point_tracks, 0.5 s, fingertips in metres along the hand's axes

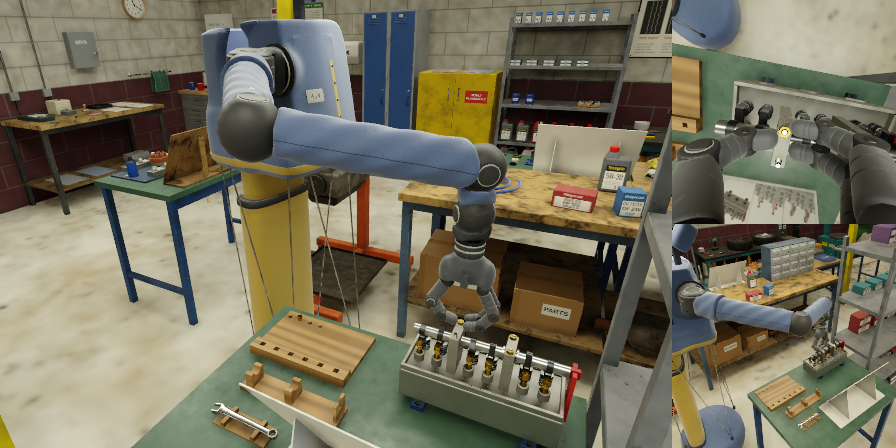R 273 219 944, 2 91 41, 93 14 -34, 13, tips 0 -18 159, 15 17 160, -15 16 160. Camera 763, -2 -91 -41
0: (465.0, 275.9, 0.894)
1: (451.6, 321.4, 0.949)
2: (466.9, 324.5, 0.938)
3 thumb: (0.000, -0.018, 0.159)
4 index: (0.015, 0.017, 0.160)
5 middle: (-0.015, 0.016, 0.160)

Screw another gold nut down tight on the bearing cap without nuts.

0: (468.5, 275.5, 0.895)
1: (457.2, 325.3, 0.936)
2: (467.2, 320.2, 0.952)
3 thumb: (0.000, -0.018, 0.158)
